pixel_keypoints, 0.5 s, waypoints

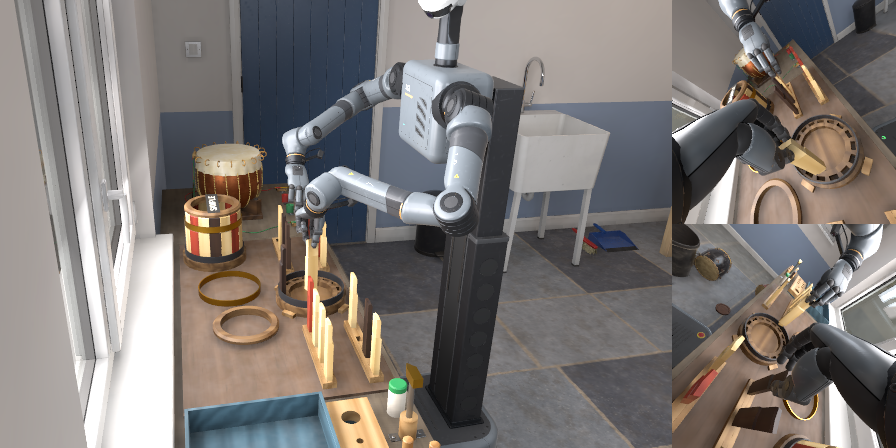R -121 -56 2006, -13 92 38, 19 39 -90, 26, tips 16 26 123, 25 68 124, 6 68 125, -13 40 67. L -66 49 1748, -3 91 41, 39 39 -83, 5, tips 17 -36 123, 24 -58 125, 6 -57 124, -14 -43 56. Base. Camera 980, 3 -92 -40

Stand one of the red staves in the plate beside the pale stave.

R469409539471455541463463540t500499500i500500500m500500500r500500500 L462452539463510542458508534t506466483i498519492m500517491r500500500 B500500500
